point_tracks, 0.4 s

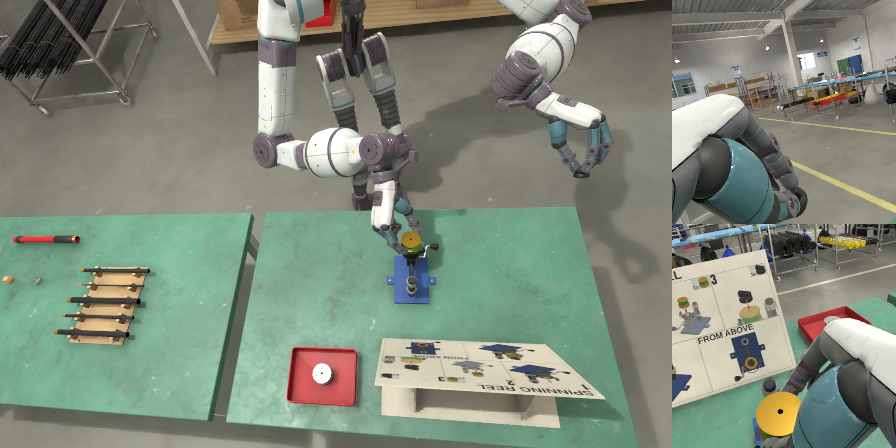R 194 42 1023, 62 67 41, -59 75 -32, 27, tips 22 25 153, 22 89 155, 9 56 78. L 557 -137 872, 35 86 37, -69 -3 72, 4, tips 22 -47 153, 31 -69 155, 6 -73 154. Base. Camera 1098, -16 -49 -86
0: (382.0, 207.9, 0.974)
1: (412.5, 231.9, 1.030)
2: (403.2, 245.3, 1.015)
3: (0.022, 0.025, 0.153)
4: (0.022, 0.089, 0.155)
5: (0.009, 0.056, 0.078)
10: (573.4, 111.6, 0.828)
11: (573.9, 163.0, 0.881)
12: (586.0, 162.1, 0.863)
13: (0.022, -0.047, 0.153)
14: (0.031, -0.069, 0.155)
15: (0.006, -0.073, 0.154)
base: (0.000, 0.000, 0.000)

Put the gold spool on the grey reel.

0: (382.4, 210.1, 0.982)
1: (411.2, 235.9, 1.037)
2: (404.8, 245.0, 1.026)
3: (0.024, 0.042, 0.150)
4: (0.025, 0.072, 0.151)
10: (573.4, 111.5, 0.828)
11: (574.8, 162.8, 0.879)
12: (585.0, 162.1, 0.865)
13: (0.026, -0.063, 0.147)
14: (0.029, -0.055, 0.150)
15: (0.007, -0.069, 0.153)
